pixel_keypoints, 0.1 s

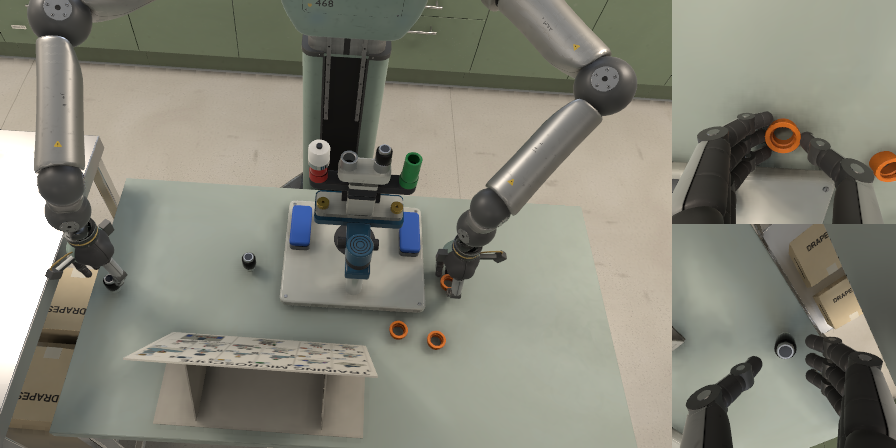R -492 103 1212, -5 54 84, -84 -47 26, 49, tips 0 -35 145, 23 33 147, 0 33 147, -23 33 147. L 263 132 1310, -6 54 84, -4 84 -54, 36, tips 0 26 145, 23 -21 146, 0 -27 147, -23 -21 146. Base. Camera 1182, 5 -54 -84

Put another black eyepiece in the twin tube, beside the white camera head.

R257535515287590513261564514t500500500i500500500m500500500r500500500 L624546500613596503611572497t500495499i500500500m500507499r500499500 B500500500
